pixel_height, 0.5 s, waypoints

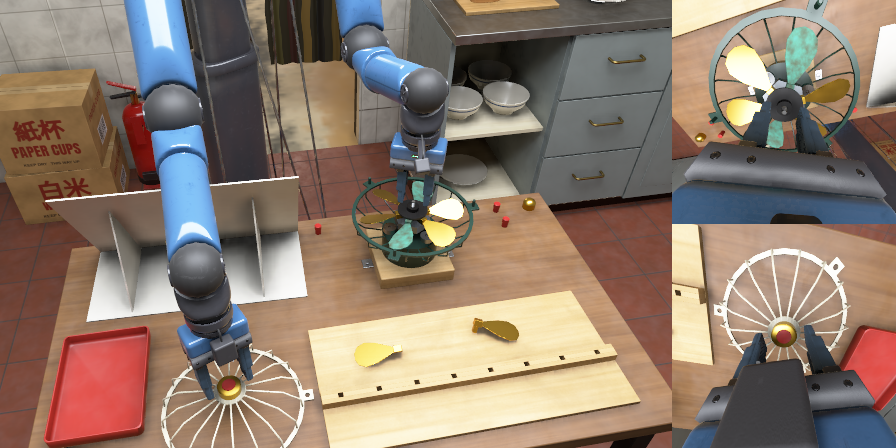R -180 820 552, 7 99 -12, -85 0 -52, 56. L 142 730 897, 0 100 0, -97 0 24, 37. Base. Camera 901, -1 67 75, 100 1 0

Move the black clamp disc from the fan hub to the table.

R226378081 L412201154500499500500 B500500500
